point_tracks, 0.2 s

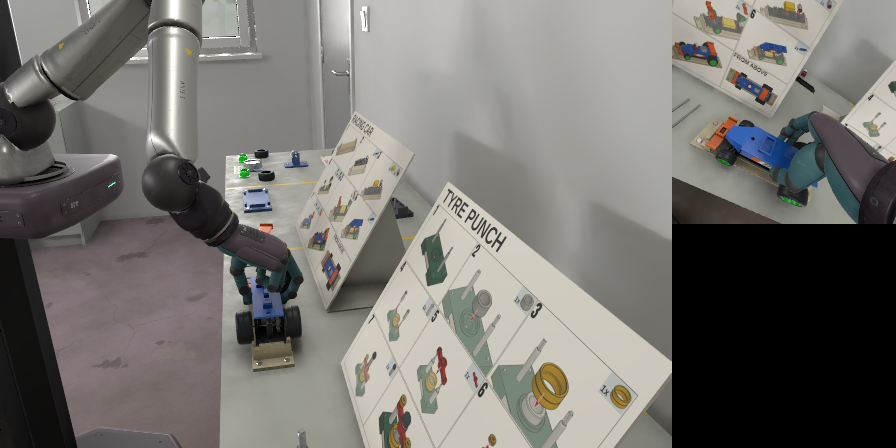R -109 109 889, 1 88 48, 99 -9 14, 37, tips 15 20 124, 24 72 125, 6 72 125, -10 43 56, -22 42 51. Base. Camera 482, -3 -93 -35
0: (259.9, 225.9, 0.831)
1: (247.1, 294.8, 0.885)
2: (283.7, 291.0, 0.893)
3: (0.015, 0.020, 0.124)
4: (0.024, 0.072, 0.125)
5: (0.006, 0.072, 0.125)
6: (-0.010, 0.043, 0.056)
7: (-0.022, 0.042, 0.051)
base: (0.000, 0.000, 0.000)

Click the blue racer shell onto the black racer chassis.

0: (260.4, 225.9, 0.832)
1: (252.2, 294.4, 0.886)
2: (279.2, 291.6, 0.892)
3: (0.019, 0.062, 0.109)
4: (0.022, 0.050, 0.119)
5: (0.005, 0.052, 0.118)
7: (-0.021, 0.042, 0.051)
